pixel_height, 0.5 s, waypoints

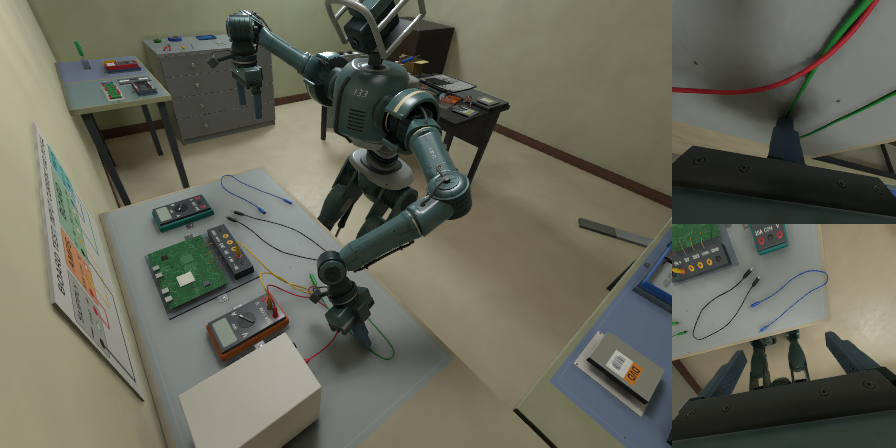R -240 385 958, 0 100 0, -57 0 82, 110. L 112 693 371, 43 82 -37, 65 0 76, 0. Base. Camera 709, 4 66 75, 100 -6 0

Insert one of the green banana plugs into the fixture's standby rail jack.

R249106325 L415391023499500501500 B500500500
